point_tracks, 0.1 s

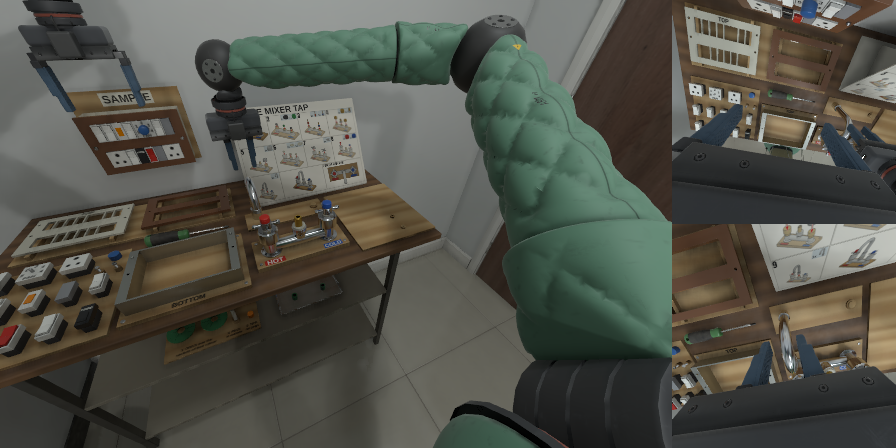R -234 -155 621, -2 75 66, 91 -25 32, 34. L -470 -248 498, 0 78 62, 92 -24 31, 110. Base. Head -23 38. Camera 1294, 0 -78 -62
0: (231.1, 112.7, 0.542)
1: (232.0, 164.0, 0.613)
2: (254.1, 160.2, 0.630)
10: (63.8, 25.3, 0.423)
11: (141.3, 98.5, 0.518)
12: (63.8, 103.9, 0.477)
base: (0.000, 0.000, 0.000)
head: (-0.402, 0.663)

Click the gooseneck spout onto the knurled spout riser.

0: (234.0, 123.4, 0.557)
1: (234.6, 172.3, 0.628)
2: (256.2, 168.4, 0.645)
10: (63.7, 25.1, 0.423)
11: (141.3, 98.4, 0.517)
12: (63.7, 103.8, 0.477)
